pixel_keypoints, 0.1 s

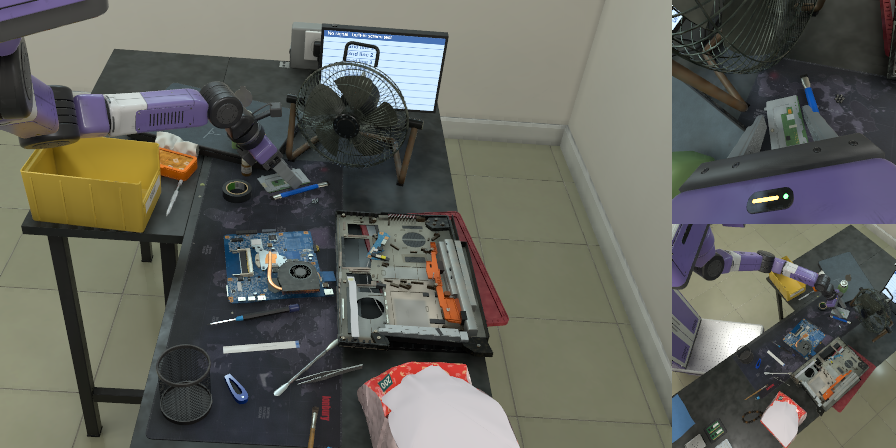R -108 -113 1749, 47 47 74, 48 57 -67, 64. Camera 1020, 7 -78 -62

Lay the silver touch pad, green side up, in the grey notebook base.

R422382501
